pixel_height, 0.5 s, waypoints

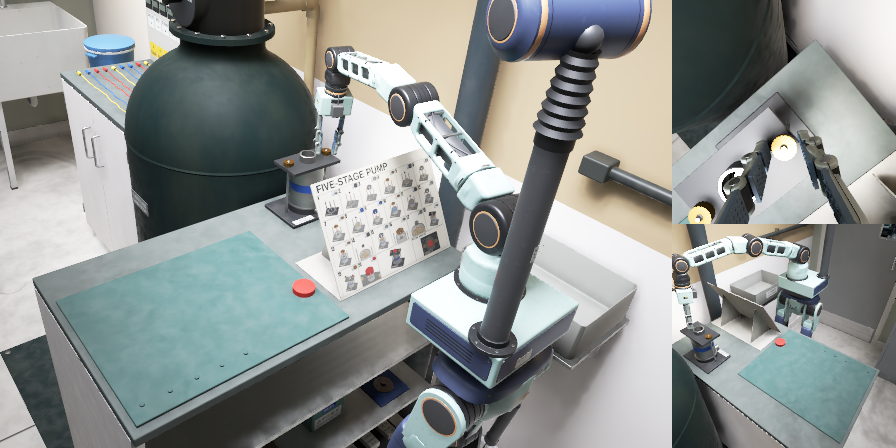R 37 777 1607, -6 99 11, 97 3 25, 37. Base. Camera 974, 5 55 84, 100 -8 0

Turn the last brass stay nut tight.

R326146197500499500481 B501500500
